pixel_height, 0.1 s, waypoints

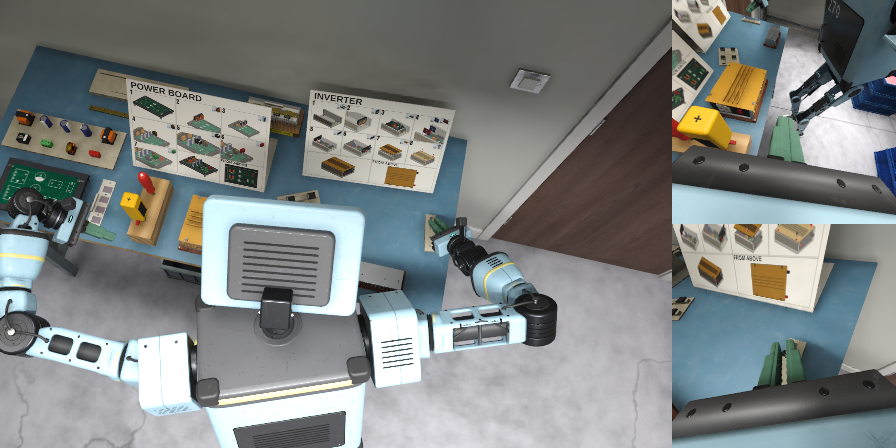R 401 1677 621, -35 57 74, 90 -1 44, 8. L -492 1481 493, 80 58 -17, -21 0 -98, 0. Base. Camera 1738, 6 94 34, 100 -6 0

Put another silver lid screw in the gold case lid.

R435220082500500500492 L109235257500500501500 B500500500
